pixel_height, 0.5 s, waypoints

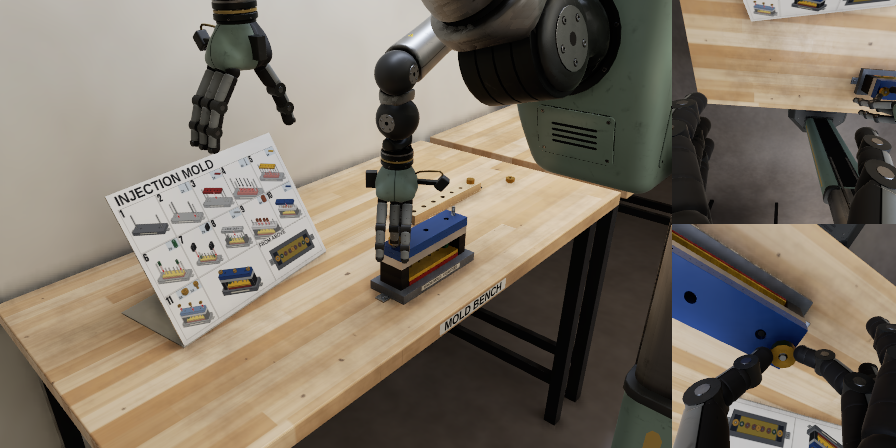R 98 523 988, 0 100 1, -19 1 -98, 18, tips 0 -19 145, 23 78 145, 0 16 146, -23 78 145. L -138 243 813, 0 100 0, 73 0 69, 126, tips 0 76 145, 23 -74 147, 0 -74 147, -23 -74 147. Base. Camera 655, -2 45 89, 100 4 0

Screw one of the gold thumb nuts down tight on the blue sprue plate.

R394235134499620501485t500517493i500500500m500479490r500500500 L247125413500500500500 B500500500
